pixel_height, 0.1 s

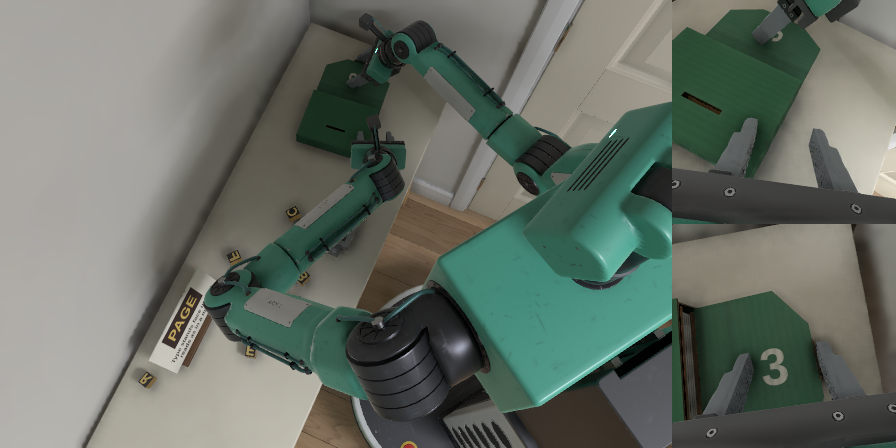R 50 1402 822, -53 83 17, 35 3 93, 61. L 84 1374 638, -2 68 73, 100 3 0, 50. Base. Camera 1419, 0 95 30, 100 0 0

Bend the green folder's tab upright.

R357066015501507499483 L373138041499500499500 B500500500
